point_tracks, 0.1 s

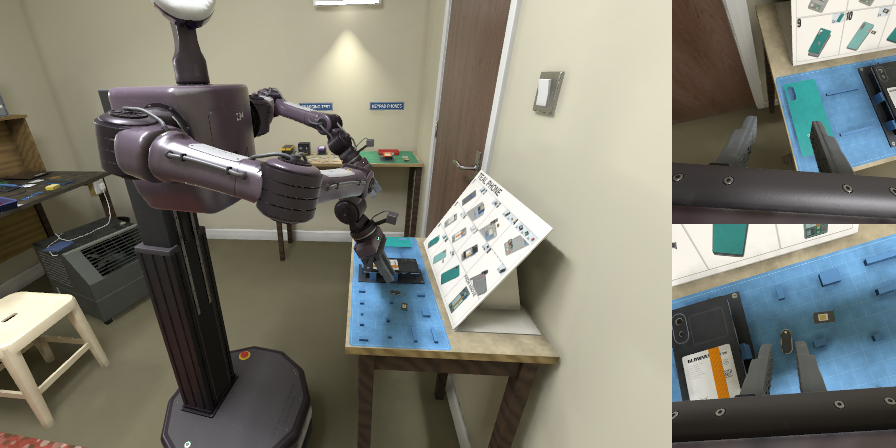R 141 134 850, 50 83 23, -28 41 -87, 23. L 139 -114 1121, 60 79 10, -38 39 -84, 54. Base. Camera 535, -2 -91 -42
0: (366.5, 236.1, 0.823)
1: (389.3, 269.1, 0.868)
2: (387.1, 277.8, 0.831)
10: (354.1, 162.7, 1.109)
11: (371.7, 193.7, 1.089)
12: (377.4, 187.2, 1.152)
base: (0.000, 0.000, 0.000)

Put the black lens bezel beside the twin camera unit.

0: (366.5, 236.3, 0.821)
1: (389.3, 269.4, 0.867)
2: (387.1, 278.1, 0.830)
10: (354.1, 162.9, 1.109)
11: (371.7, 194.0, 1.090)
12: (377.5, 187.5, 1.152)
